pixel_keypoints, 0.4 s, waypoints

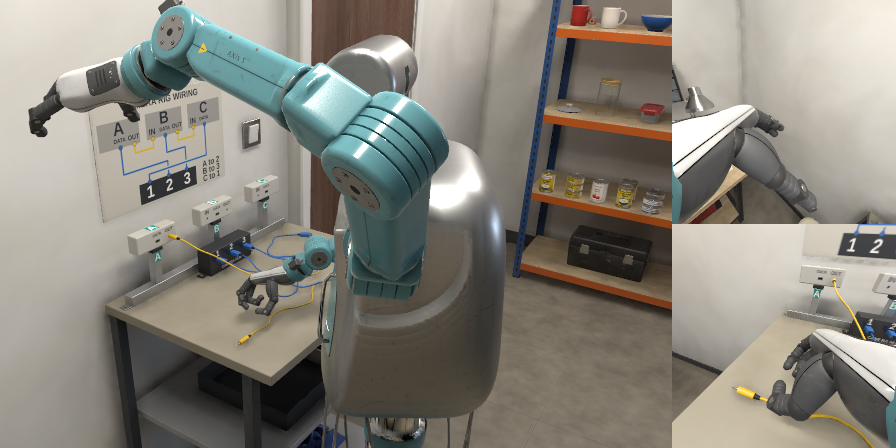R -207 218 1540, -36 93 -13, -85 -26 47, 11, tips 17 29 107, 18 65 107, 6 43 74. L -332 -141 845, -37 31 88, 89 -15 43, 96, tips 15 12 123, 21 -106 124, 4 -106 125. Base. Camera 860, 2 -92 -39

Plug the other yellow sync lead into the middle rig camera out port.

R441574493427646494419642492t501500500i500500500m500500499 L257272500299337500207347500
